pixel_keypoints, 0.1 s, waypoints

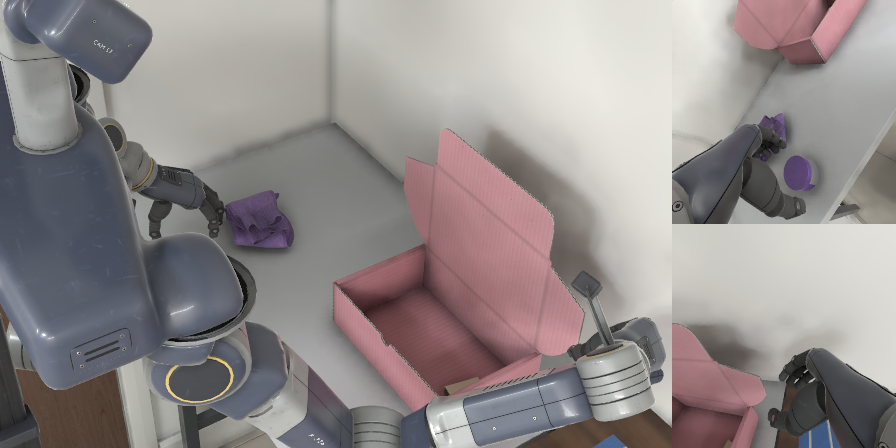R 326 150 1345, -30 16 94, 90 -28 33, 42, tips 15 18 124, 21 75 125, 4 75 125, -12 76 122, -27 78 109. L -244 14 1734, -3 67 74, -97 14 -17, 75, tips 15 -2 125, 21 -91 126, 4 -92 126, -13 -92 122, -28 -94 108. Base. Camera 1183, 1 -77 -64

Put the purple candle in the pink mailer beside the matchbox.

R811668500736690499779664500t500500500i500500500m500500500r500500500l500500500 L345442504323526504377514503t500500500i500500500m500500500r500500500l499500500 B500500500
